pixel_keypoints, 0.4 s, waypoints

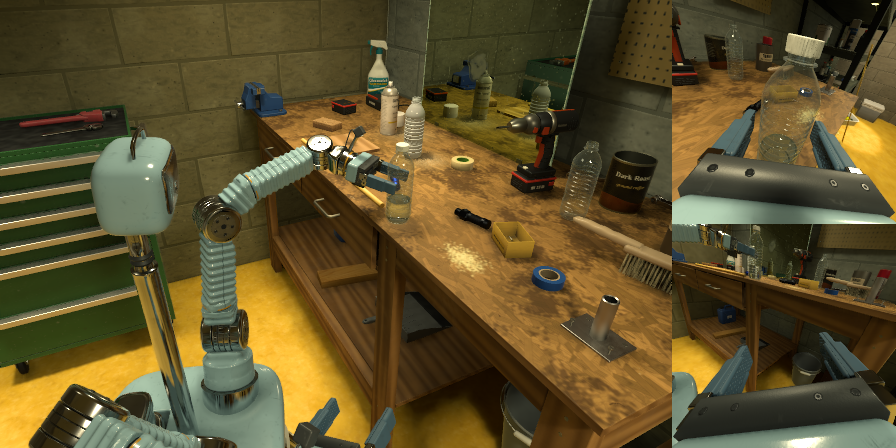R 37 303 709, 50 -37 78, 82 -8 -56, 94. L 153 -106 1111, 87 37 -31, -46 44 -77, 78. Camera 1469, -1 -87 -50

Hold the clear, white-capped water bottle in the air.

R482866500493774500554791500 L526415491563448493575428489
